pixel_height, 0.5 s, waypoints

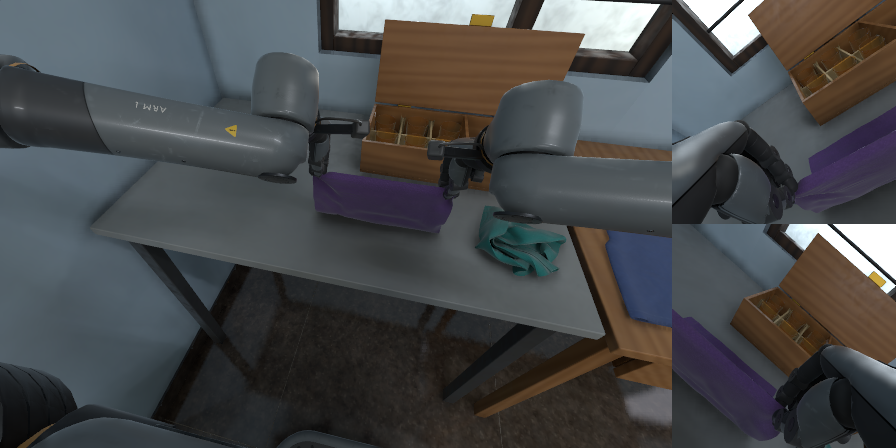R 197 353 382, -1 100 1, 13 -1 99, 0, tips 18 47 121, 24 58 125, 6 51 121, -14 43 56. L -32 349 439, 0 100 2, -8 2 -100, 0, tips 16 -46 121, 24 -54 124, 6 -48 121, -14 -43 57. Base. Head 12 49. Camera 508, 0 75 66, 100 0 0

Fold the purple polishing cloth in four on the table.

R444210131500500500500t502516492i499487495m500494497r500500500 L315187136497501501500t504482491i499513494m500506497r500500500 B500500500 E500499
